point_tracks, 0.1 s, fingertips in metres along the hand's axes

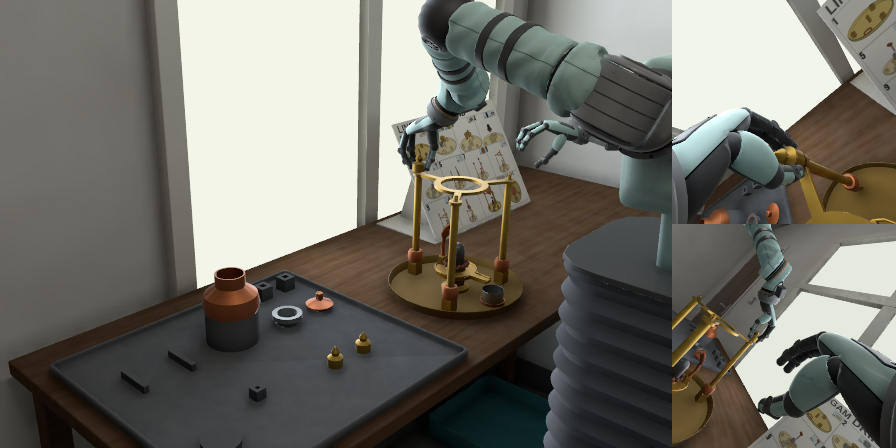R 423 -150 1662, -67 74 6, -71 -63 -31, 44, tips 12 11 105, 20 68 106, 6 67 105. L 171 -123 1567, 0 93 36, 82 21 -54, 19, tips 12 -22 104, 20 -52 106, 5 -54 105. Base. Camera 698, 0 -93 -36
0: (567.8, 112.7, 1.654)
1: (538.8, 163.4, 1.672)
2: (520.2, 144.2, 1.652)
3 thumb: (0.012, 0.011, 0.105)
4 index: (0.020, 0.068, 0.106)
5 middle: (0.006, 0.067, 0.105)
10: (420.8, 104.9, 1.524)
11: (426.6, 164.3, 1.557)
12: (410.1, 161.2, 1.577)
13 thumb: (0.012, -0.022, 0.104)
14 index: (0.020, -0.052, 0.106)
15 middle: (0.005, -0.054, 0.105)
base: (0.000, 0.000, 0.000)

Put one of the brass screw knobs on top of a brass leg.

0: (567.9, 112.6, 1.654)
1: (538.9, 163.4, 1.672)
2: (520.2, 144.1, 1.652)
10: (420.8, 105.7, 1.524)
11: (422.4, 164.8, 1.559)
12: (414.1, 162.3, 1.576)
13 thumb: (0.013, -0.036, 0.101)
14 index: (0.019, -0.044, 0.103)
15 middle: (0.005, -0.049, 0.102)
